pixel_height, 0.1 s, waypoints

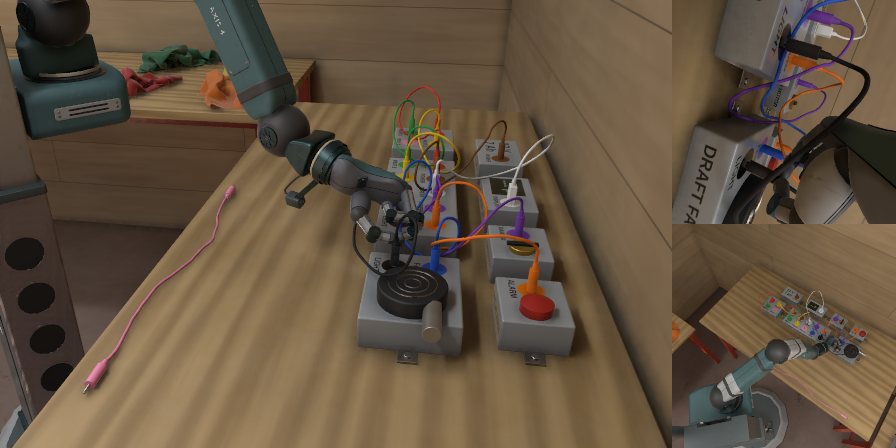R 86 395 706, 26 46 -85, 96 -1 28, 0, tips 17 37 106, 19 53 108, 7 45 63. Base. Camera 481, 0 46 89, 100 0 0

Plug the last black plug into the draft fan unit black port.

R397249075501499502501t502513492i503485491m500500500 B500500500
